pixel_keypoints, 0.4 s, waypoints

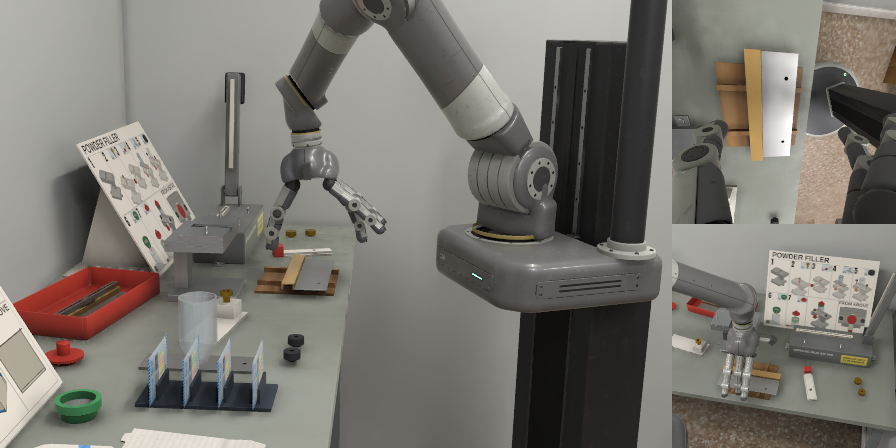R -37 22 1700, 10 97 21, 99 -8 -8, 152, tips 0 -89 176, 30 124 157, 0 87 178, -30 124 158. Base. Camera 493, 2 -98 -22

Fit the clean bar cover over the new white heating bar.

R459437503427529502497526505t500515500i500500500m500480500r500500500 B500500500
